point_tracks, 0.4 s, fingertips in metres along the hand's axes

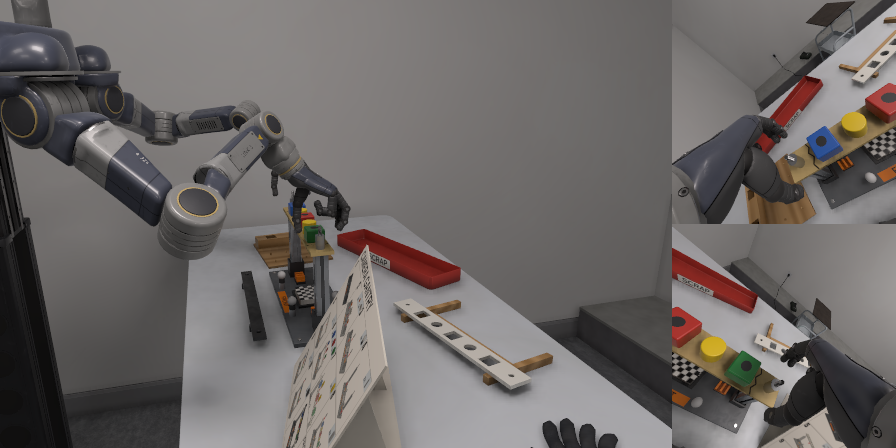R -37 3 1127, 2 96 28, 97 -9 23, 74, tips 15 2 125, 24 92 126, 7 91 125, -10 40 66, -21 39 59. L -123 -94 1451, 2 96 29, -97 8 -22, 75, tips 15 -2 124, 24 -91 125, 6 -92 126, -10 -40 66, -22 -39 59. Base. Camera 1340, -2 -96 -29
0: (316.3, 169.6, 1.093)
1: (296.4, 226.2, 1.117)
2: (338.9, 222.5, 1.138)
3 thumb: (0.015, 0.002, 0.125)
4 index: (0.024, 0.092, 0.126)
5 middle: (0.007, 0.091, 0.125)
6 ring: (-0.010, 0.040, 0.066)
7 little: (-0.021, 0.039, 0.059)
10: (288.9, 146.4, 1.417)
11: (273.8, 190.6, 1.441)
12: (307.4, 188.3, 1.462)
13 thumb: (0.015, -0.002, 0.124)
14 index: (0.024, -0.091, 0.125)
15 middle: (0.006, -0.092, 0.126)
16 ring: (-0.010, -0.040, 0.066)
17 little: (-0.022, -0.039, 0.059)
base: (0.000, 0.000, 0.000)

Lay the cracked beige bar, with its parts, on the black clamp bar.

0: (316.5, 171.8, 1.095)
1: (296.9, 228.4, 1.119)
2: (339.3, 224.4, 1.140)
3 thumb: (0.015, 0.002, 0.124)
5 middle: (0.007, 0.092, 0.125)
10: (289.5, 148.0, 1.419)
11: (274.6, 192.2, 1.443)
12: (308.1, 189.7, 1.464)
17 little: (-0.021, -0.039, 0.059)
